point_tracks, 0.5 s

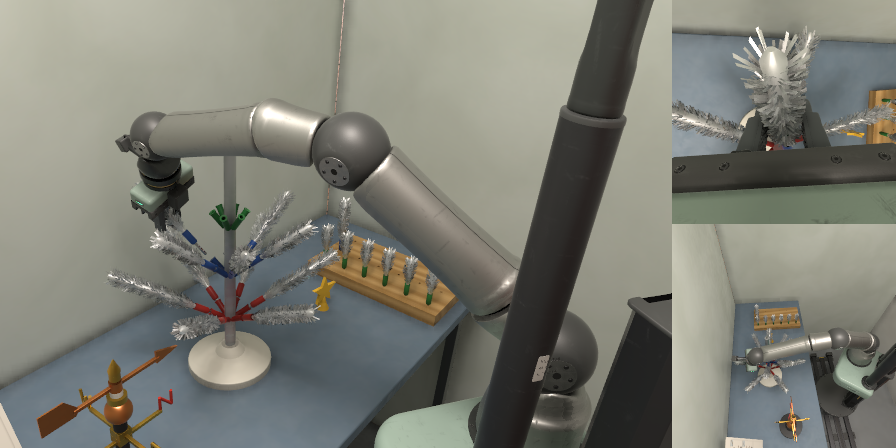R -319 -9 1100, -14 59 80, 53 -64 56, 30. Base. Camera 787, 8 -89 -45
0: (160.8, 177.2, 1.004)
1: (157.8, 226.7, 1.086)
2: (176.0, 210.1, 1.114)
base: (0.000, 0.000, 0.000)

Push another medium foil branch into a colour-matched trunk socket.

0: (168.4, 186.0, 1.007)
1: (165.4, 234.2, 1.089)
2: (182.4, 218.4, 1.116)
